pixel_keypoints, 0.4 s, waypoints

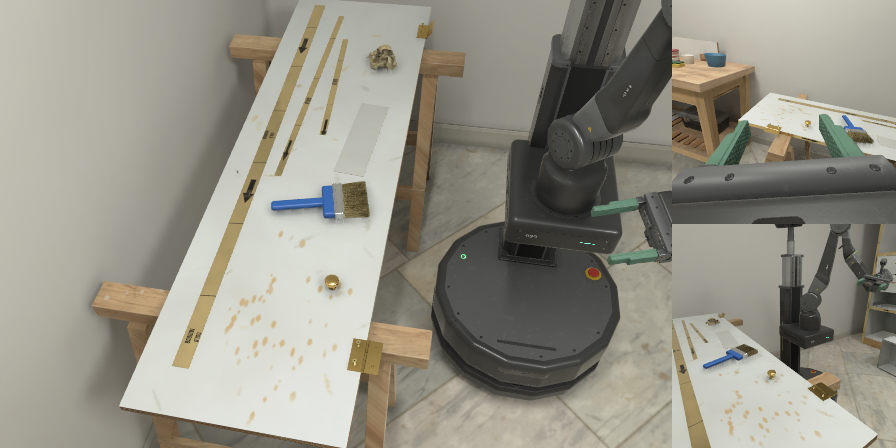R 457 18 1053, -99 14 6, -10 -87 49, 82. Camera 1876, -4 -64 -76

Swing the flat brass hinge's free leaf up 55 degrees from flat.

R793526501725572527715524512
